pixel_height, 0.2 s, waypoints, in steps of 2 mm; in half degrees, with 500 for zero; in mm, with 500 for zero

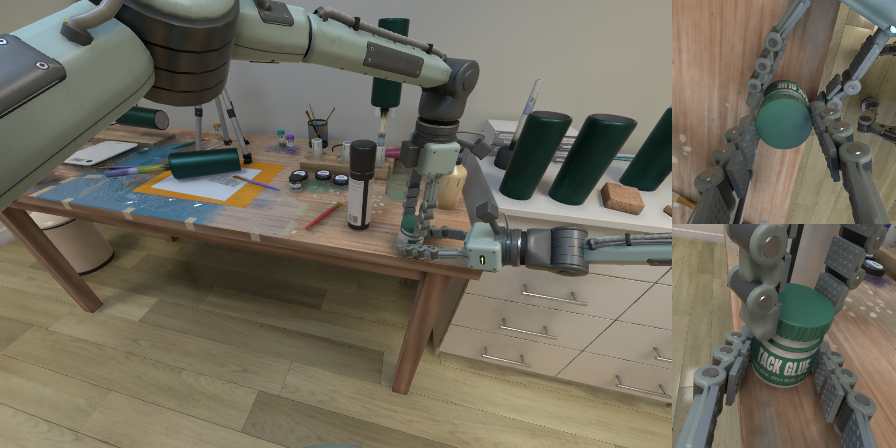R 158 356 422, -79 34 50, 54 0 84, 49. L 155 301 424, -1 100 1, 15 1 -99, 47. Camera 1068, 0 60 80, 100 0 0

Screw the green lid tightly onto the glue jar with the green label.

R411240356500499500489 L414218382500527500495
